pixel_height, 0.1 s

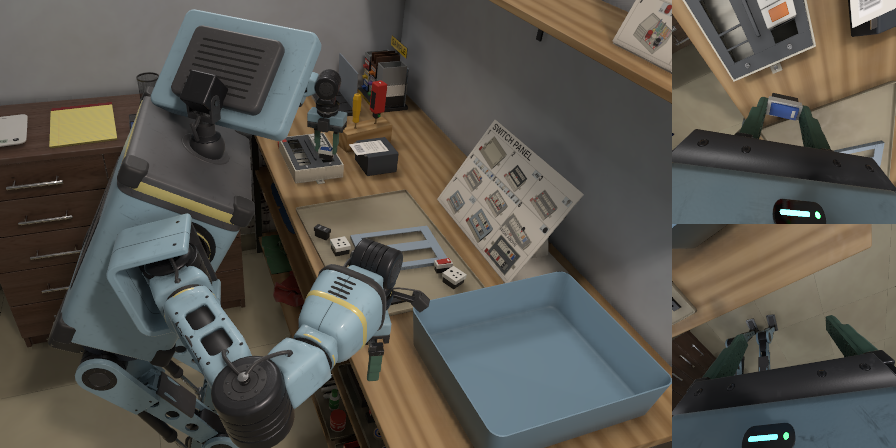R 90 833 752, 0 100 0, 13 0 -99, 110. L 4 882 1609, 0 100 1, 96 0 -29, 44. Base. Camera 1027, 2 59 81, 100 -4 0

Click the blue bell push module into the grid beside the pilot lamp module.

R366348193 L327140147500467500490 B500500500
